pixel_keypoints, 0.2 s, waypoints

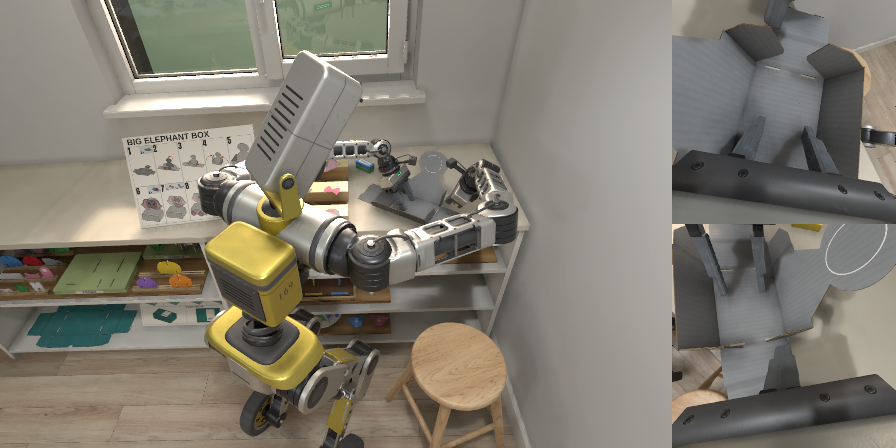R 367 -78 1348, -23 31 92, 53 -76 38, 0. L 241 -73 1406, 48 81 33, -56 58 -59, 51. Base. Camera 923, -5 -74 -67

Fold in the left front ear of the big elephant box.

R625430491601464482608450493 L550408488562461493570448486 B500500500
